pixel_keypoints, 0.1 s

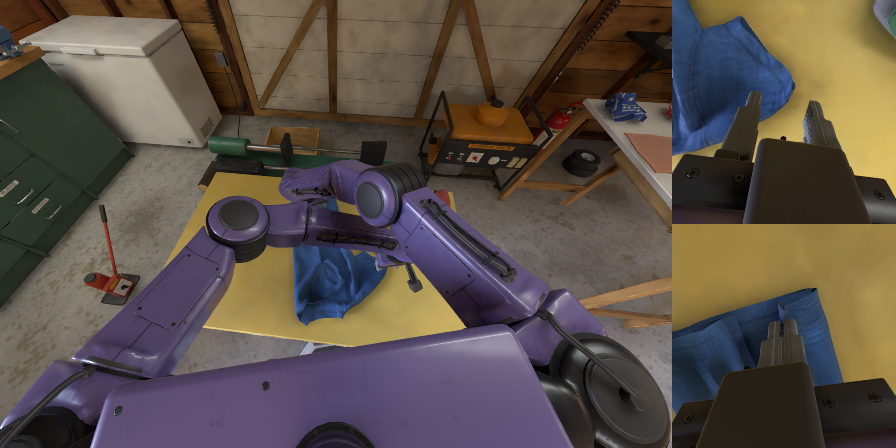R -50 -74 817, 30 16 94, 94 -19 -27, 2. L 154 121 672, -1 41 91, 99 -12 7, 44. Base. Head -8 58. Camera 680, 0 -53 -85

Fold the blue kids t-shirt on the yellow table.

R472454500482470502489467498 L557544530 B500500500
